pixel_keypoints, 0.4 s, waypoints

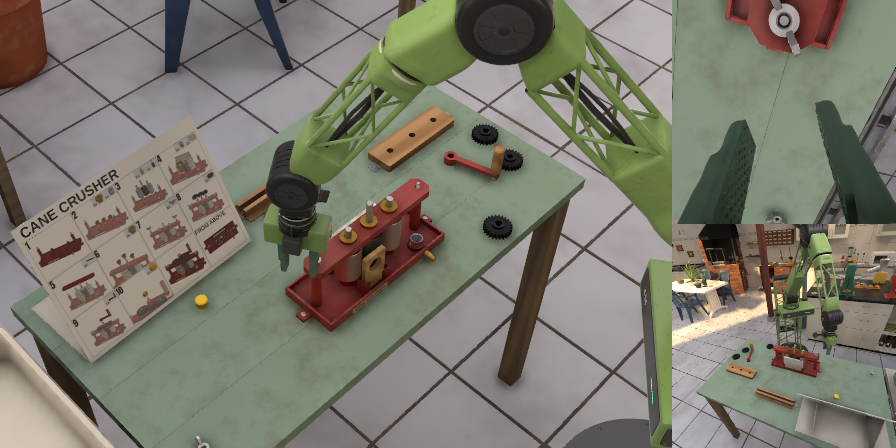R -67 83 1700, -1 67 74, 97 19 -16, 43. Base. Camera 1499, 1 -67 -74

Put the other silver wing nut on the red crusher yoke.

R432576481418640478453639485 B500500500
